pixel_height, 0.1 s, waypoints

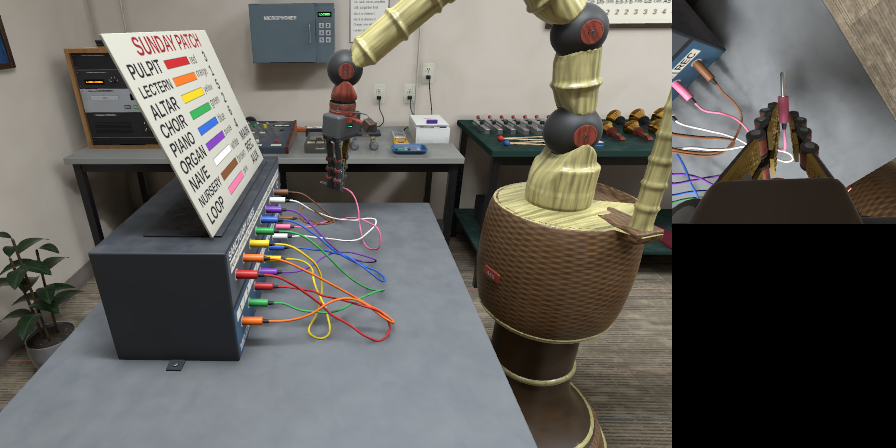R 2 367 1052, -6 100 6, 61 -1 79, 12. Base. Camera 494, 0 42 91, 100 1 0

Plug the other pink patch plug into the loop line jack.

R334176145499479500488 B500500499
